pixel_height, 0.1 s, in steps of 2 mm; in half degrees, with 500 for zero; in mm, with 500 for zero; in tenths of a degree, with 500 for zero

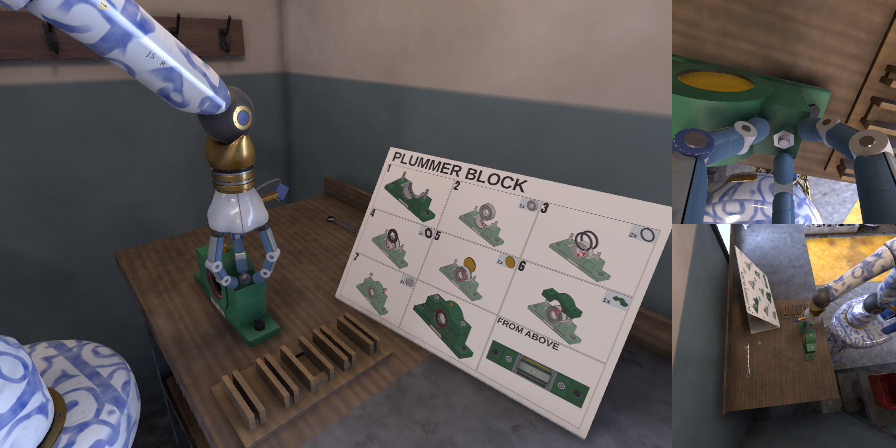R -146 340 521, 0 100 0, 36 0 -93, 29, tips 0 -23 146, 19 11 146, -20 11 146. Base. Camera 1292, 0 43 90, 100 -1 0

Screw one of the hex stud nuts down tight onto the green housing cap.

R243272476500500500497t500502500i497498499m504498499 B500500500
